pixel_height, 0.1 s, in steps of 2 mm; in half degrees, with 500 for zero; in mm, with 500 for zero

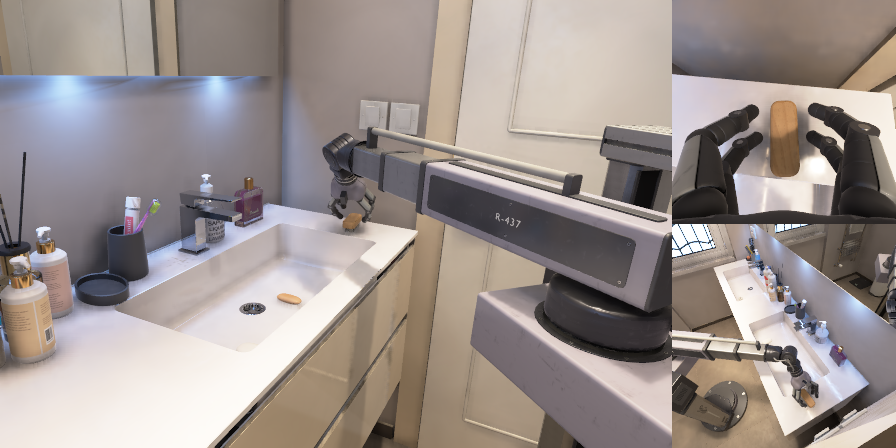R 68 391 1302, 19 79 59, 95 0 -31, 54, tips 18 -35 146, 18 35 147, -18 35 147, -18 -35 147. Camera 1260, 1 31 95, 100 -5 0

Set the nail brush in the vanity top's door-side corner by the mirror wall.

R352214429493500502500t500500500i500500500m500500500r500500500
